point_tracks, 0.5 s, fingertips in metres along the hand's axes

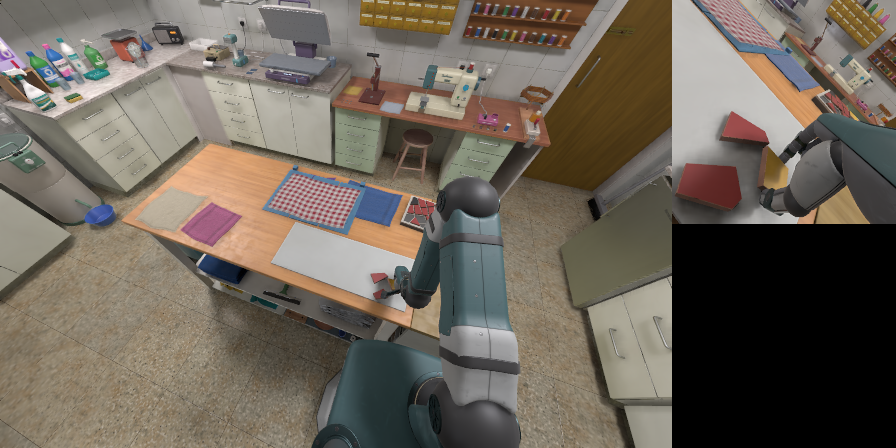R 233 234 933, -3 57 82, 16 -80 57, 24, tips 15 18 124, 16 71 125, 6 44 69. Base. Head 19 53. Camera 914, 0 -60 -80
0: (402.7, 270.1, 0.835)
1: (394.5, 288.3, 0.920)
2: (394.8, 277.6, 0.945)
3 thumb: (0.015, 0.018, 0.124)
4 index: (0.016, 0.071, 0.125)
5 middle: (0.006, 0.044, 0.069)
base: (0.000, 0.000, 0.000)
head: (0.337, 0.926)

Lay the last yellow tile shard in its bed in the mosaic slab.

0: (404.0, 267.8, 0.819)
1: (395.6, 284.6, 0.908)
2: (395.8, 277.4, 0.925)
3 thumb: (0.015, 0.023, 0.124)
4 index: (0.016, 0.066, 0.125)
